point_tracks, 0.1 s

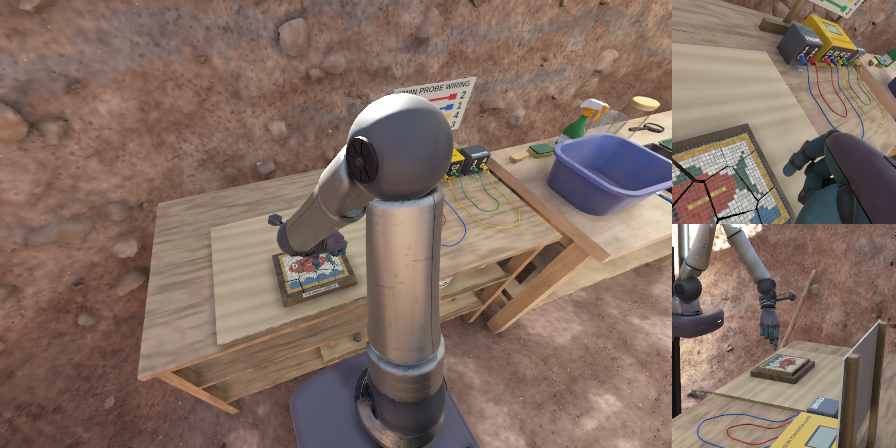R -27 91 788, 0 66 75, 62 -59 52, 44, tips 15 6 124, 15 87 125, 7 44 73, -10 40 64, -22 40 58. Base. Camera 783, 0 -66 -75
0: (324.7, 227.6, 0.698)
1: (318.5, 262.0, 0.771)
2: (332.6, 247.6, 0.805)
3: (0.015, 0.006, 0.124)
4: (0.015, 0.087, 0.125)
5: (0.007, 0.044, 0.073)
6: (-0.010, 0.040, 0.064)
7: (-0.022, 0.040, 0.058)
base: (0.000, 0.000, 0.000)

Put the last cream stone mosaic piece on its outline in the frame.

0: (328.2, 229.4, 0.667)
1: (324.6, 266.4, 0.738)
2: (332.7, 248.3, 0.778)
3: (0.015, 0.007, 0.124)
4: (0.015, 0.088, 0.125)
5: (0.007, 0.044, 0.074)
6: (-0.010, 0.040, 0.066)
